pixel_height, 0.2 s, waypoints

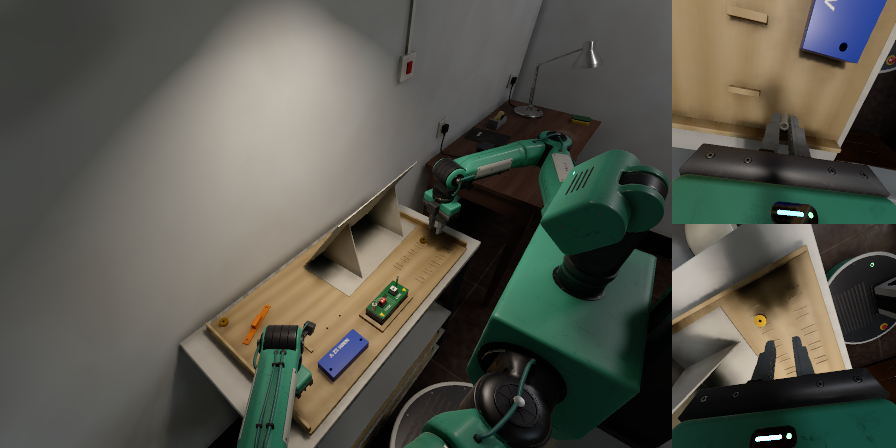R 319 756 858, -1 100 0, 55 1 -83, 24. L -114 845 374, -1 100 0, 76 0 -65, 12. Camera 882, -1 65 76, 100 1 0

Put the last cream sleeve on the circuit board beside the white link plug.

R434226125 L290388036500500500496
